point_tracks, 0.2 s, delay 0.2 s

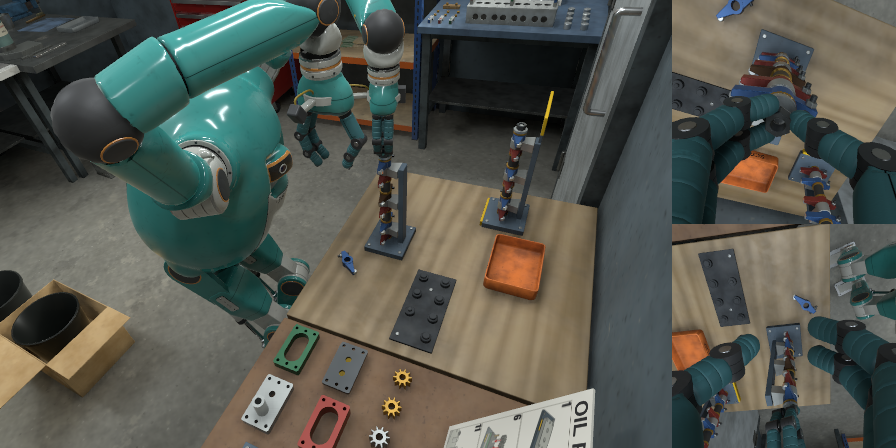R -4 -112 712, 11 73 68, -87 -26 42, 34, tips 0 -26 146, 12 25 147, -12 25 147. L 103 -166 903, 9 73 68, 16 -68 71, 7, tips 0 11 144, 12 -12 146, -12 -13 146. Base. Camera 780, -10 -73 -68
0: (323.4, 88.4, 0.630)
1: (346.6, 159.2, 0.700)
2: (318.9, 152.8, 0.723)
3: (0.000, -0.026, 0.146)
4: (0.012, 0.025, 0.147)
5: (-0.012, 0.025, 0.147)
10: (382.8, 91.9, 0.822)
11: (383.9, 141.4, 0.913)
12: (382.9, 148.4, 0.894)
13: (0.000, 0.011, 0.144)
14: (0.012, -0.012, 0.146)
15: (-0.012, -0.013, 0.146)
base: (0.000, 0.000, 0.000)

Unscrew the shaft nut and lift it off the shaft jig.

0: (323.6, 88.3, 0.630)
1: (346.9, 159.1, 0.700)
2: (319.0, 152.7, 0.723)
10: (382.8, 82.4, 0.809)
11: (383.7, 134.6, 0.898)
12: (383.2, 139.7, 0.883)
13: (0.000, 0.005, 0.142)
14: (0.012, -0.008, 0.145)
15: (-0.012, -0.008, 0.145)
